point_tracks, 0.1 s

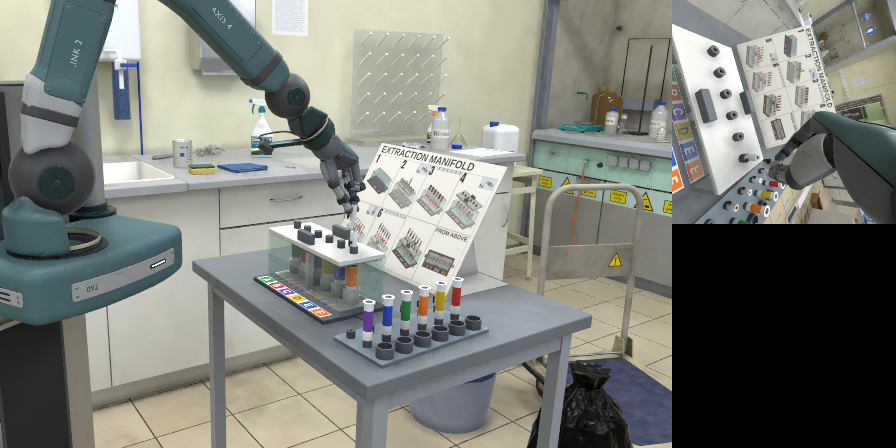R 30 -34 1169, 28 96 2, 57 -18 80, 1, tips 15 34 124, 16 55 126, 7 44 64. Base. Camera 464, 3 -97 -25
0: (332.6, 141.7, 1.166)
1: (348.0, 205.2, 1.160)
2: (354.1, 203.4, 1.177)
3: (0.015, 0.034, 0.124)
4: (0.016, 0.055, 0.126)
5: (0.007, 0.044, 0.064)
base: (0.000, 0.000, 0.000)

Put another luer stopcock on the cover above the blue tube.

0: (322.4, 147.1, 1.203)
1: (338.6, 208.4, 1.201)
2: (343.8, 206.5, 1.217)
3: (0.017, 0.044, 0.121)
4: (0.018, 0.044, 0.122)
5: (0.007, 0.045, 0.063)
